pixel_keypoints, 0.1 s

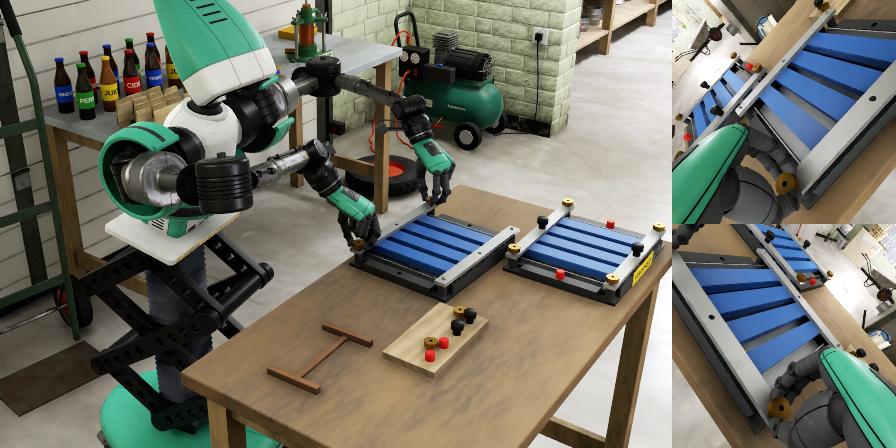R 49 38 1868, 1 89 46, 97 10 -22, 15, tips 13 31 124, 25 60 125, 8 63 126, -10 43 56, -22 42 51. L 225 -62 2064, 0 89 46, -60 -37 71, 15, tips 18 -33 123, 24 -62 125, 6 -64 125, -10 -43 56, -22 -42 51. Base. Camera 940, 0 -89 -45

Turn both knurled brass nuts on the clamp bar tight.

R523451500517525499526527501t502504499i499499500m499498499r500499500l500500500 L596391501591458499596462504t498497499i501501500m500502499r500500500l500500500 B500500500
